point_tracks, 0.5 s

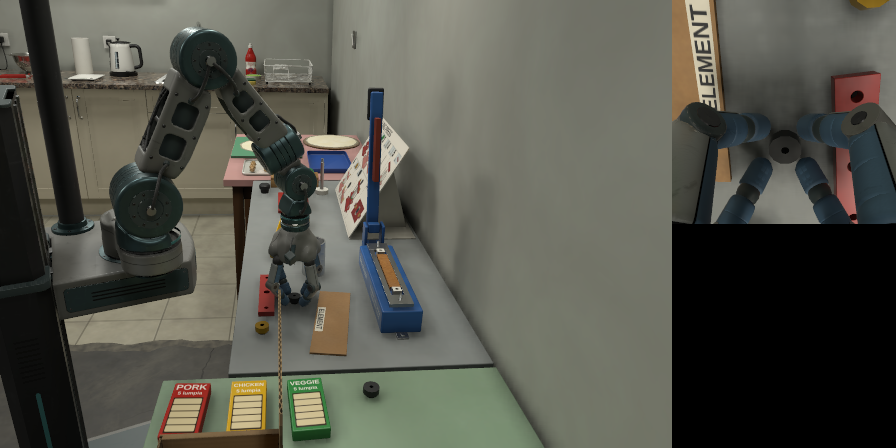R -90 152 1149, -3 92 39, -69 -30 66, 37, tips 0 -29 157, 28 0 157, 0 28 157, -28 0 157. Base. Camera 608, 3 -92 -39
0: (294.0, 242.8, 1.102)
1: (302.5, 297.8, 1.130)
2: (285.6, 287.6, 1.168)
3: (0.000, -0.029, 0.157)
4: (0.028, 0.000, 0.157)
5: (0.000, 0.028, 0.157)
6: (-0.028, 0.000, 0.157)
base: (0.000, 0.000, 0.000)

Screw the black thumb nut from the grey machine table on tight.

0: (293.9, 242.8, 1.102)
1: (299.8, 296.2, 1.135)
2: (287.9, 289.0, 1.162)
3: (0.000, -0.019, 0.157)
4: (0.021, 0.000, 0.157)
5: (0.000, 0.019, 0.157)
6: (-0.019, 0.000, 0.157)
